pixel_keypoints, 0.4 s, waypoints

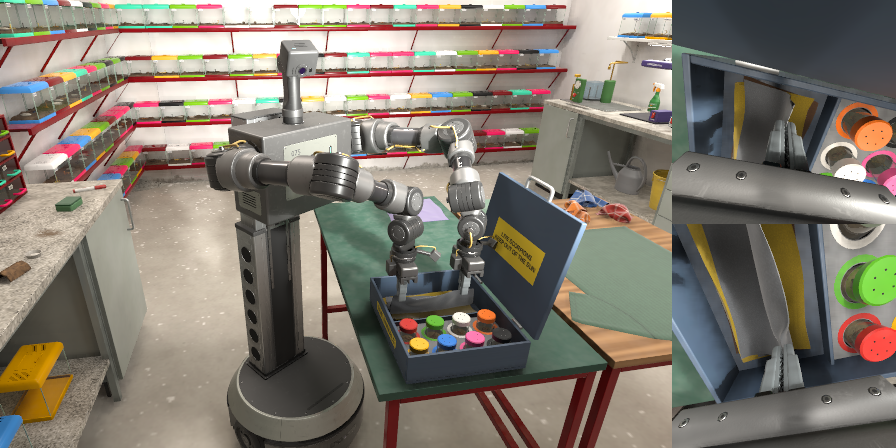R 183 202 1268, 0 91 42, 18 41 -89, 2. L 366 189 1298, 0 91 42, 17 41 -89, 2. Base. Camera 799, 0 -91 -42

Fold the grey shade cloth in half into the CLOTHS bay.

R567561495564614492566619498 L632551495628608498626604492 B500500500
